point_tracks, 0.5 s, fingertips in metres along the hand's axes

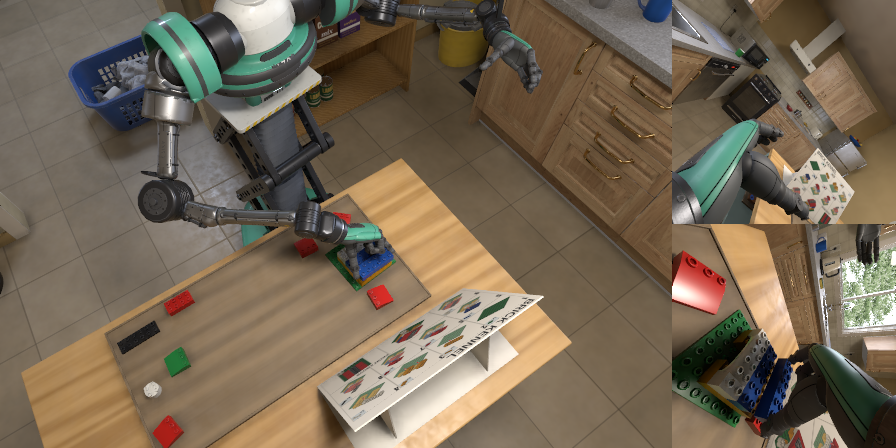R 89 88 1162, 37 80 46, 79 -53 29, 64, tips 15 -7 125, 15 100 125, 6 45 63, -10 43 56, -22 41 51. L 404 -352 1144, -43 80 -42, -90 -37 23, 96, tips 15 12 123, 21 -106 124, 4 -106 125, -13 -107 122, -28 -104 102. Base. Camera 2014, -4 -50 -86
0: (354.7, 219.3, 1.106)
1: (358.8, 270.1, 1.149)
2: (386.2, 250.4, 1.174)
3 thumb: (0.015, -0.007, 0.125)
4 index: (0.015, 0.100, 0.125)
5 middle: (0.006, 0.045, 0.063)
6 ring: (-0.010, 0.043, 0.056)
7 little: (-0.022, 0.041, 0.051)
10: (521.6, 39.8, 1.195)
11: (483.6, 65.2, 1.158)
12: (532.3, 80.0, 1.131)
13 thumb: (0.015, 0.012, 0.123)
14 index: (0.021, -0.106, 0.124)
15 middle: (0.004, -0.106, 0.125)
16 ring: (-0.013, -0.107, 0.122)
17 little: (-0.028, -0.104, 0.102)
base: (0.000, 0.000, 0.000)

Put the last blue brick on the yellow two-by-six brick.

0: (353.7, 221.7, 1.118)
1: (360.8, 269.8, 1.164)
2: (382.9, 253.5, 1.184)
3 thumb: (0.016, 0.016, 0.128)
4 index: (0.016, 0.077, 0.128)
6 ring: (-0.010, 0.043, 0.055)
7 little: (-0.021, 0.040, 0.052)
10: (521.5, 39.7, 1.195)
11: (483.5, 65.1, 1.157)
12: (532.2, 79.9, 1.131)
